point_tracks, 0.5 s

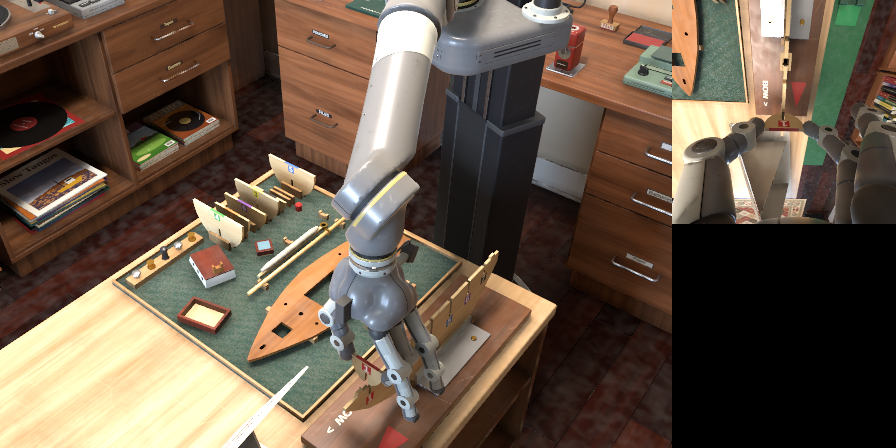R 45 191 1008, -1 81 59, 77 38 -52, 50, tips 0 -38 176, 30 95 176, 0 36 178, -30 95 176. Base. Camera 1806, -2 -76 -64
0: (369.9, 295.3, 0.937)
1: (347.5, 347.7, 1.026)
2: (387.2, 371.8, 0.990)
3: (0.000, -0.038, 0.176)
4: (0.030, 0.095, 0.176)
5: (0.000, 0.036, 0.178)
6: (-0.030, 0.095, 0.176)
base: (0.000, 0.000, 0.000)

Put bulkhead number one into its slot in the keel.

0: (369.5, 297.1, 0.943)
1: (351.2, 352.6, 1.026)
2: (382.4, 371.7, 0.997)
3: (0.000, -0.029, 0.174)
5: (0.000, 0.022, 0.175)
